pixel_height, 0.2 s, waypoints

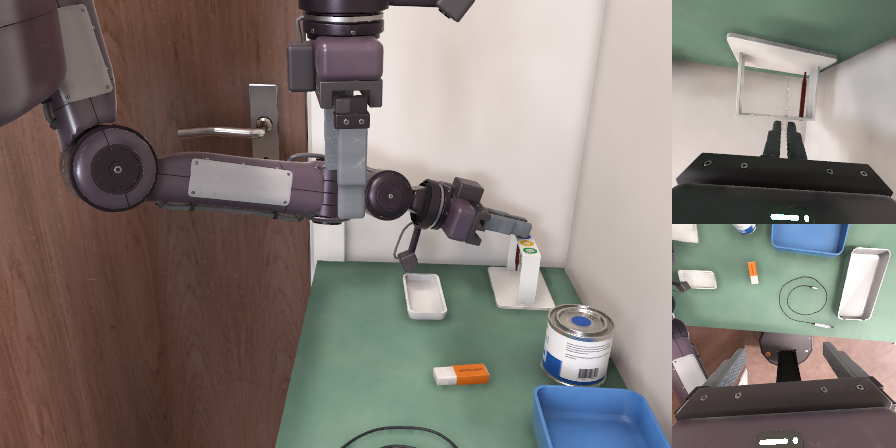R 5 188 533, 0 100 0, 10 0 -100, 110. L 261 377 859, 95 28 12, -12 0 99, 8. Camera 474, 0 40 92, 100 0 0

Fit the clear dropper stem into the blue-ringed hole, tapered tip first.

R342176286500500500500 L518225097500500500514
